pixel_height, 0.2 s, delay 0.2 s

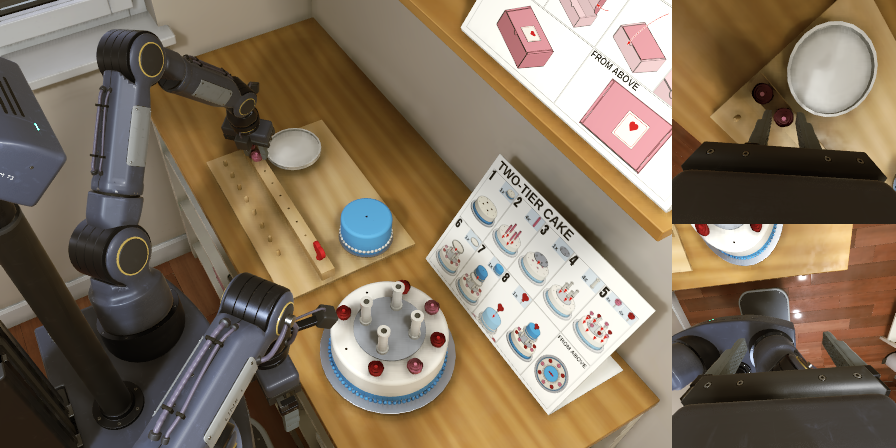R -101 906 416, 0 100 0, 47 0 -88, 110. L -209 1173 1155, 7 97 22, 96 -1 -29, 34. Base. Camera 1238, -1 78 62, 100 1 0

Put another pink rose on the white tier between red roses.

R272387333 L255153059500500500500
